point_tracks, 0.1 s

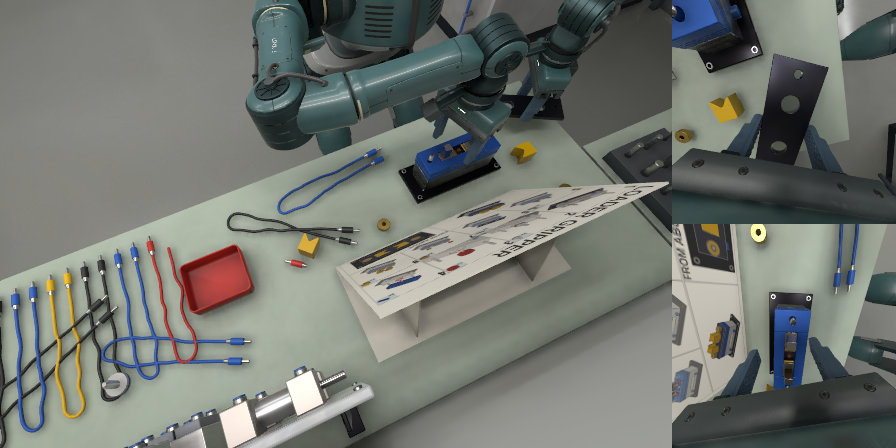R 222 -150 646, 4 41 91, -64 -69 34, 68. L 416 -264 754, 3 40 91, 11 -91 40, 59. Base. Camera 667, -4 -41 -91
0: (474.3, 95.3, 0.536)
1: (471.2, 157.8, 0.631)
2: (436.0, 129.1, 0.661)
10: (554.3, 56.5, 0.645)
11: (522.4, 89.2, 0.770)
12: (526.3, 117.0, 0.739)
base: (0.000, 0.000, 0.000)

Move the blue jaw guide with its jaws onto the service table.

0: (482.6, 88.1, 0.541)
1: (475.9, 153.0, 0.634)
2: (446.2, 121.2, 0.667)
10: (554.7, 55.7, 0.643)
11: (522.9, 90.3, 0.767)
12: (526.3, 114.6, 0.739)
